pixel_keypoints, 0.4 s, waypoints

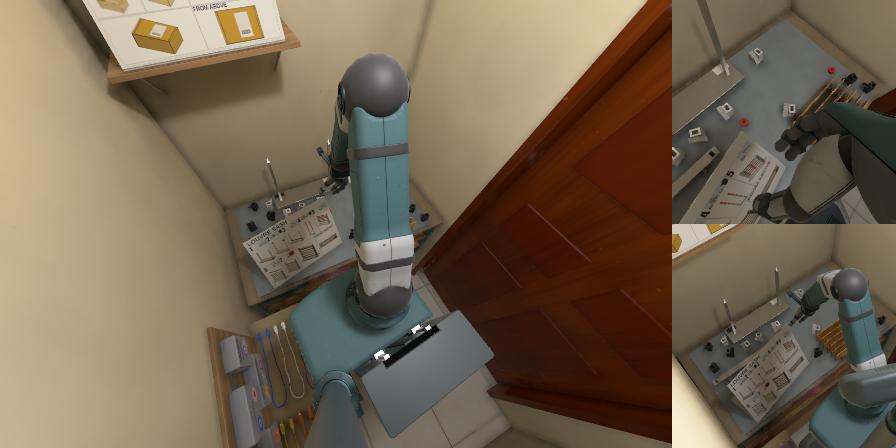R -32 -133 900, -57 47 67, 68 -18 71, 51, tips 15 13 124, 24 80 125, 6 80 125. Base. Camera 1906, 0 -51 -86

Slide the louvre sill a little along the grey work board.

R512404481485428482500433488t500499500i500500500m500500500
